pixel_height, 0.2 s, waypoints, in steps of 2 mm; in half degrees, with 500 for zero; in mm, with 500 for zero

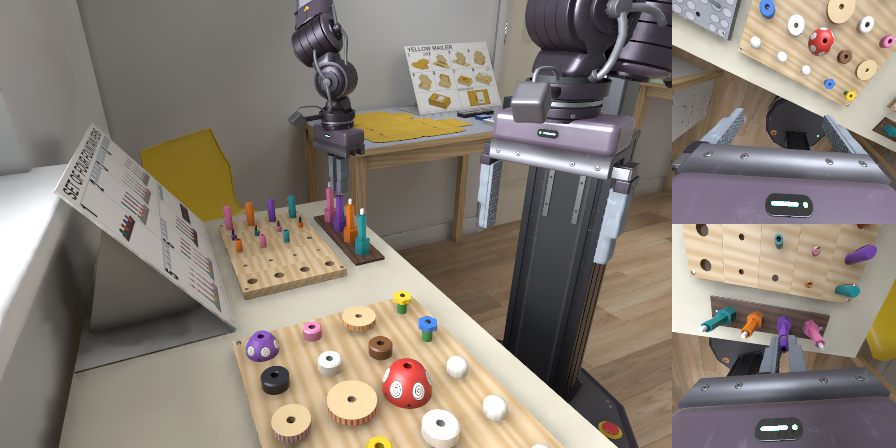R -4 308 862, -1 100 0, -59 0 81, 11. L 207 206 417, 0 100 0, -69 0 73, 110. Camera 1133, -1 42 91, 100 3 0

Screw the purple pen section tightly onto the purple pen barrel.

R338185413500533500508 L540230464
